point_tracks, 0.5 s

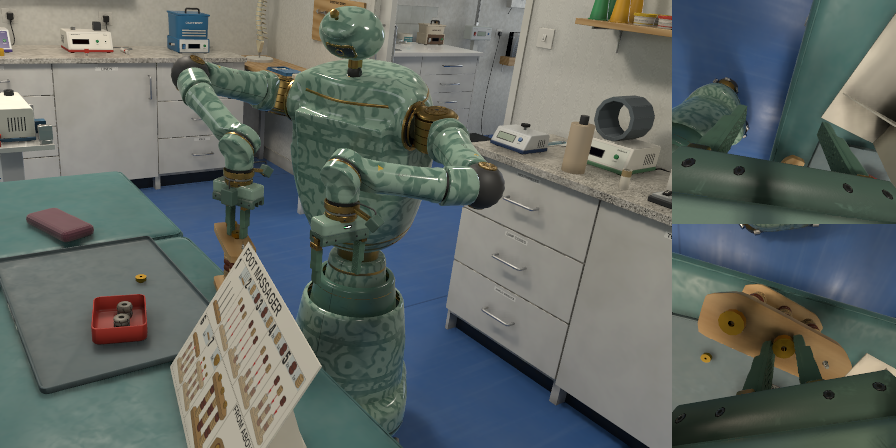R -230 17 1490, -8 92 38, 88 25 -40, 25. L 1 97 1287, -7 93 36, -82 15 -55, 88. Base. Camera 1463, 8 -92 -37
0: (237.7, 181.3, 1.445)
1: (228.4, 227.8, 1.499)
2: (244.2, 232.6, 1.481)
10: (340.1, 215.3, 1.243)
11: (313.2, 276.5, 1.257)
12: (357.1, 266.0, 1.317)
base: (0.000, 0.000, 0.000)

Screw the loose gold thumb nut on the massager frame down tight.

0: (237.7, 181.6, 1.445)
1: (230.6, 228.2, 1.500)
2: (241.7, 232.8, 1.480)
10: (339.9, 215.6, 1.243)
11: (313.0, 276.7, 1.257)
12: (356.9, 266.2, 1.316)
